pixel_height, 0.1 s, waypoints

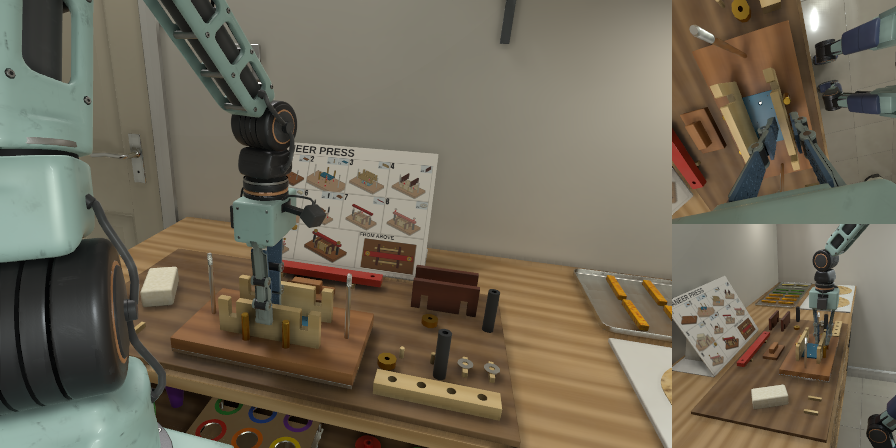R -94 365 598, 0 100 0, -26 0 -97, 24. Base. Camera 466, 1 35 94, 100 -3 0

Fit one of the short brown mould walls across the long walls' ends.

R268294119500499500500 B500500500
